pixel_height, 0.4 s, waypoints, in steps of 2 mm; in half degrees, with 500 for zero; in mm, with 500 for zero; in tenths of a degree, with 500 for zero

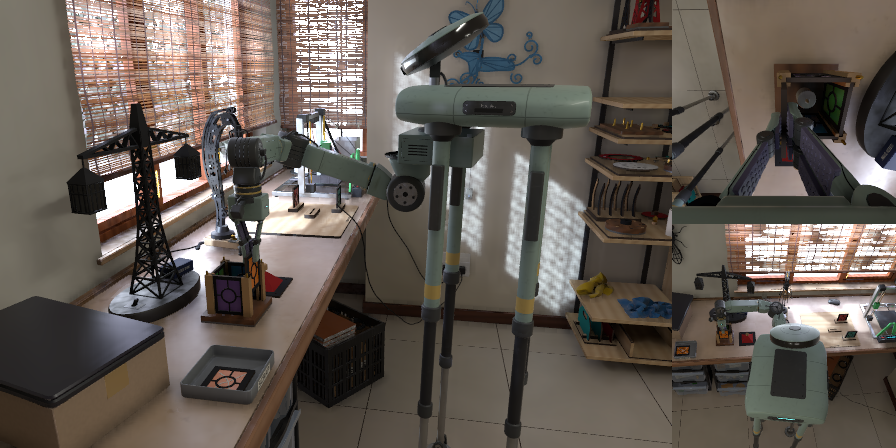R -206 431 1191, 0 100 0, -98 1 21, 5. Base. Camera 1370, 0 29 96, 100 1 0

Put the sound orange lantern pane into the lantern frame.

R252270448500500500495 B500500500
